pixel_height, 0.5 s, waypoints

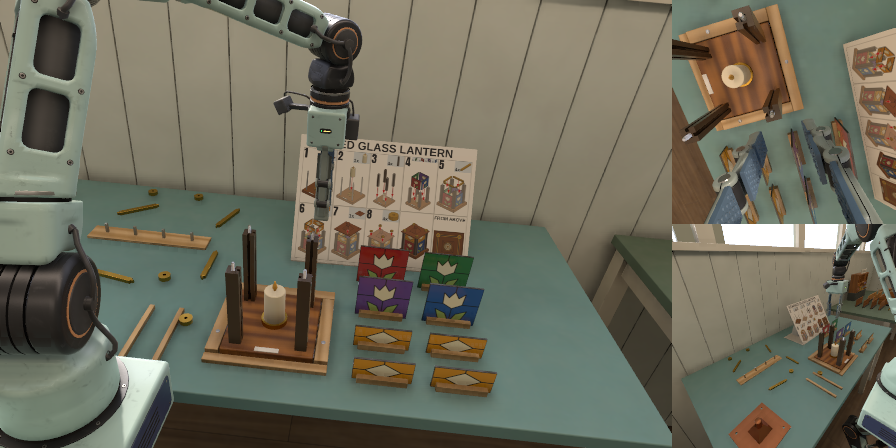R 9 403 749, 1 100 1, 7 -1 100, 43. Base. Camera 657, 4 51 86, 100 -8 0

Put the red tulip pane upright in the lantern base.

R387226149500500500500 B500500500
